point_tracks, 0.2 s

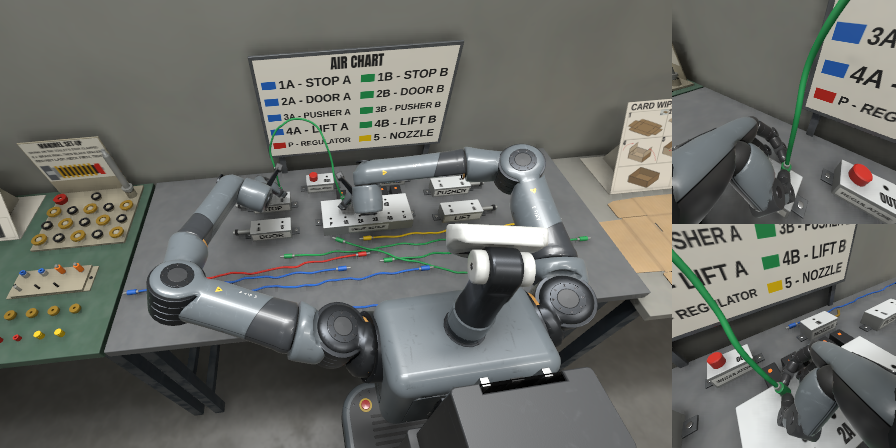R 24 -68 1095, -57 28 77, 62 -47 63, 0, tips 13 35 106, 25 56 110, 6 46 63, -14 43 56. L -176 -105 1116, 51 12 85, 76 41 -51, 2, tips 17 -33 108, 25 -56 109, 6 -46 63, -14 -43 57. Base. Camera 854, -3 -64 -77
0: (367.8, 186.9, 1.002)
1: (340.8, 202.2, 1.089)
2: (344.7, 199.4, 1.101)
3: (0.013, 0.035, 0.106)
4: (0.025, 0.056, 0.110)
5: (0.006, 0.046, 0.063)
6: (-0.014, 0.043, 0.056)
10: (251.6, 181.0, 1.014)
11: (281.1, 190.7, 1.110)
12: (276.5, 188.3, 1.121)
13: (0.017, -0.033, 0.108)
14: (0.025, -0.056, 0.109)
15: (0.006, -0.046, 0.063)
16: (-0.014, -0.043, 0.057)
base: (0.000, 0.000, 0.000)

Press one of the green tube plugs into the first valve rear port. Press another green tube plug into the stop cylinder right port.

0: (367.7, 186.9, 1.002)
1: (340.8, 202.3, 1.089)
2: (344.7, 199.4, 1.102)
3: (0.019, 0.046, 0.101)
4: (0.024, 0.046, 0.104)
5: (0.006, 0.045, 0.062)
10: (251.9, 181.5, 1.015)
11: (281.2, 191.1, 1.112)
12: (276.9, 188.8, 1.123)
13: (0.020, -0.045, 0.102)
14: (0.024, -0.044, 0.101)
15: (0.006, -0.046, 0.062)
